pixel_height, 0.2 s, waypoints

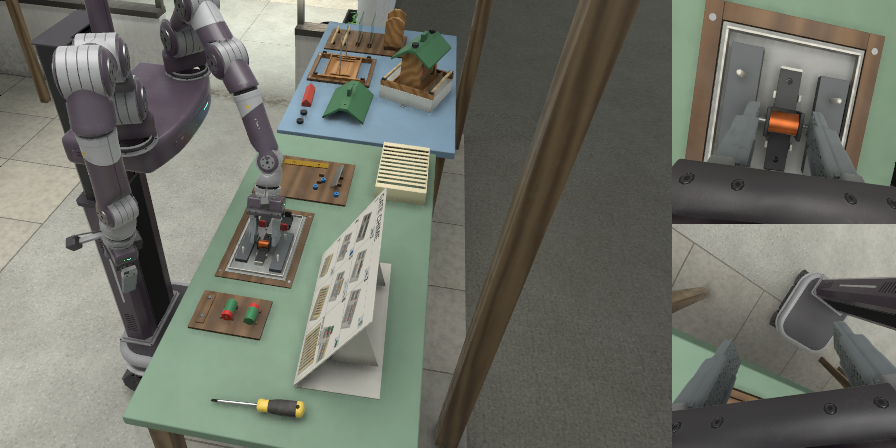R -455 925 861, -23 96 16, -56 -27 79, 94. L -150 1025 1083, -6 92 -39, -99 0 17, 48. Base. Camera 1074, 3 66 75, 100 -5 0

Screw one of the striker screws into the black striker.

R137282129501420492500 L263238049 B500500500
